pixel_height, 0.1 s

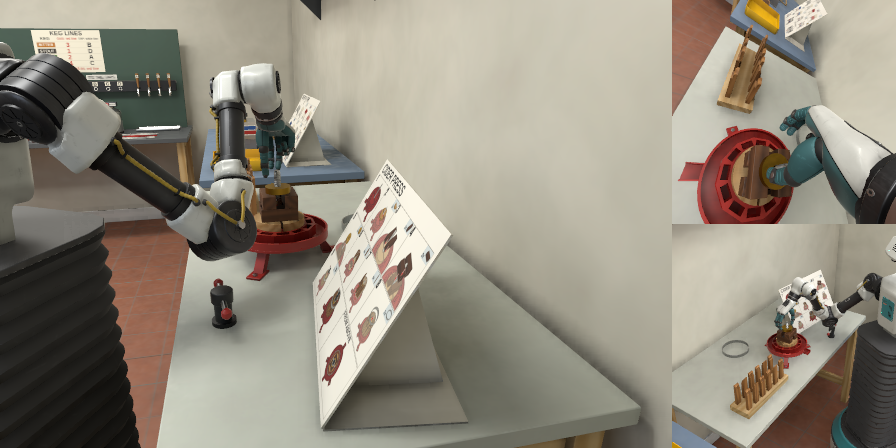R -155 244 1106, -3 100 1, 14 -1 99, 63, tips 15 8 124, 24 86 125, 6 86 125, -10 41 66, -21 39 60. Base. Camera 454, 0 33 94, 100 0 0

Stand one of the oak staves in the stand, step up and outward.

R266166207500520502499t499499500i500500500m500500500l500500500 B500500500
